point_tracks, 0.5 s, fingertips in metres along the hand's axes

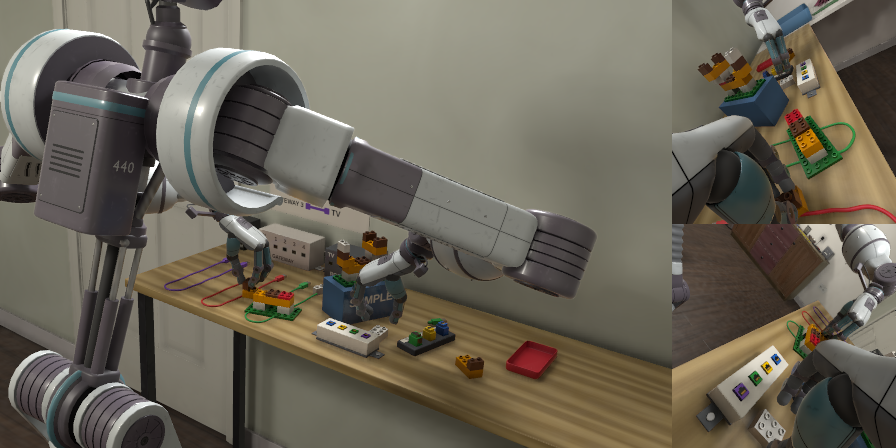R 100 205 1659, 5 88 48, -93 -13 33, 43, tips 21 26 153, 30 90 154, 6 90 154. L -226 140 1867, -3 96 29, -96 -11 26, 11, tips 21 -42 153, 29 -72 155, 6 -73 154. Base. Camera 1547, 5 -95 -31
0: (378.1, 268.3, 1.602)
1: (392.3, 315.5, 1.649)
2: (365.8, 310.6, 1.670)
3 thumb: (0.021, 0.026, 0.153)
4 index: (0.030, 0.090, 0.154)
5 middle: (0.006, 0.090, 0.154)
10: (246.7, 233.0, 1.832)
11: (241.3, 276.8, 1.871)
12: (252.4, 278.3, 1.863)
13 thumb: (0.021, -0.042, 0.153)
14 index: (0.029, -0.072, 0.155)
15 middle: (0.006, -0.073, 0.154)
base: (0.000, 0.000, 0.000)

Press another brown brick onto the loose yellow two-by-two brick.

0: (378.1, 268.2, 1.602)
1: (392.5, 315.4, 1.648)
2: (365.7, 310.5, 1.670)
4 index: (0.030, 0.090, 0.155)
5 middle: (0.006, 0.089, 0.154)
10: (247.0, 233.1, 1.834)
11: (243.5, 277.1, 1.871)
12: (250.8, 278.1, 1.866)
13 thumb: (0.023, -0.056, 0.148)
14 index: (0.029, -0.062, 0.152)
15 middle: (0.006, -0.069, 0.153)
